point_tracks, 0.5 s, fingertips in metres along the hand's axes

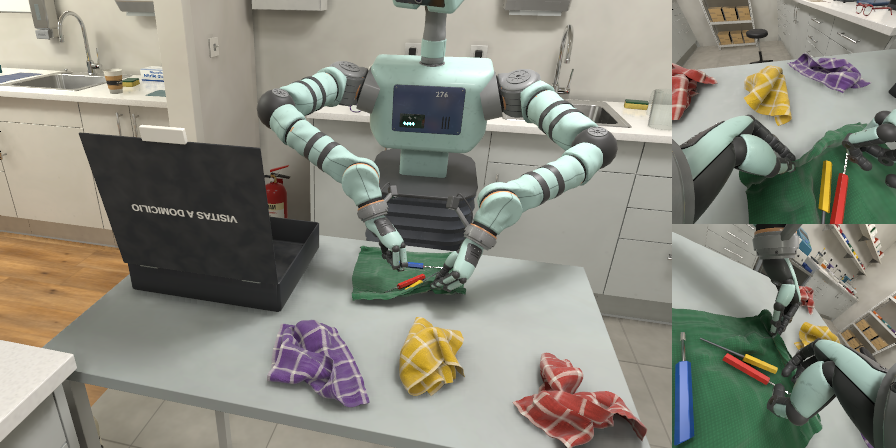R 123 93 1092, 10 87 49, 43 40 -81, 6, tips 15 26 90, 15 52 91, 5 37 62. L 202 121 1041, -59 56 59, 8 -68 72, 0, tips 8 -35 105, 14 -42 105, 5 -38 53. Base. Camera 598, 1 -90 -43
0: (390.0, 217.6, 1.033)
1: (389.7, 263.9, 1.102)
2: (396.0, 269.5, 1.081)
3 thumb: (0.015, 0.026, 0.090)
4 index: (0.015, 0.052, 0.091)
5 middle: (0.005, 0.037, 0.062)
10: (478.6, 251.9, 0.971)
11: (434.0, 279.0, 1.048)
12: (434.6, 286.5, 1.034)
13 thumb: (0.008, -0.035, 0.105)
14 index: (0.014, -0.042, 0.105)
15 middle: (0.005, -0.038, 0.053)
base: (0.000, 0.000, 0.000)

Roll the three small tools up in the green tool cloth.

0: (383.7, 229.4, 1.013)
1: (383.0, 275.5, 1.083)
2: (390.9, 280.9, 1.064)
10: (478.7, 251.9, 0.971)
11: (434.0, 278.9, 1.048)
12: (434.6, 286.5, 1.034)
13 thumb: (0.014, -0.050, 0.099)
14 index: (0.017, -0.028, 0.099)
